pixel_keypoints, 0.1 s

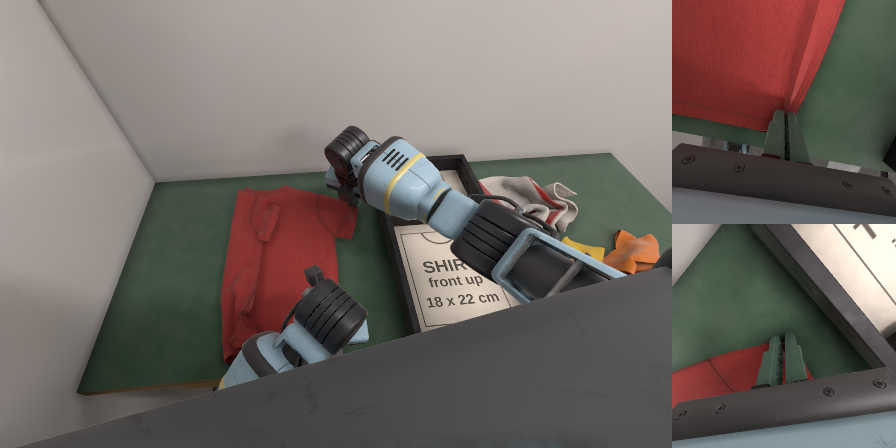R 47 -56 782, 11 41 90, 91 33 -26, 6. L -10 213 573, -2 47 88, 99 -8 7, 2. Base. Head -15 52. Camera 1399, 0 -62 -79

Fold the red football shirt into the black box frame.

R513429505511465506522470503 L493654507499669506485671505 B500500500
